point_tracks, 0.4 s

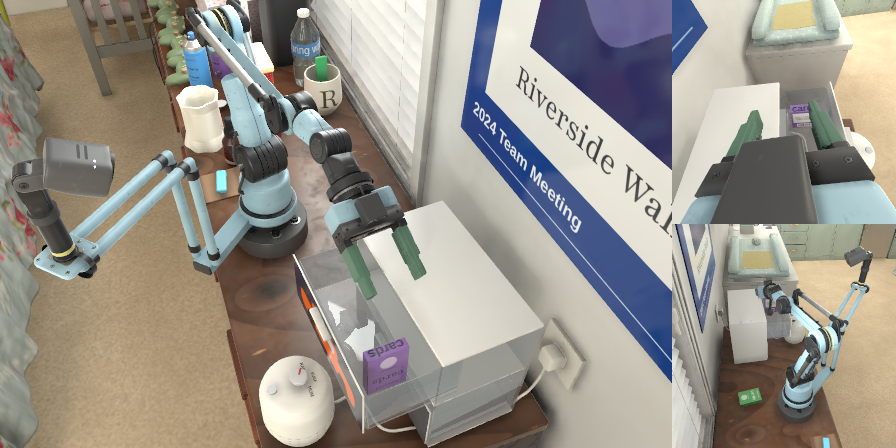R 78 76 802, 40 89 -22, -89 32 -32, 67. Camera 937, -2 -69 -72
0: (356.1, 201.6, 0.829)
1: (418.8, 267.3, 0.816)
2: (364.3, 289.8, 0.788)

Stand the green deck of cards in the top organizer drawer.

0: (355.1, 140.4, 0.873)
1: (413.0, 198.6, 0.910)
2: (367.0, 226.0, 0.851)
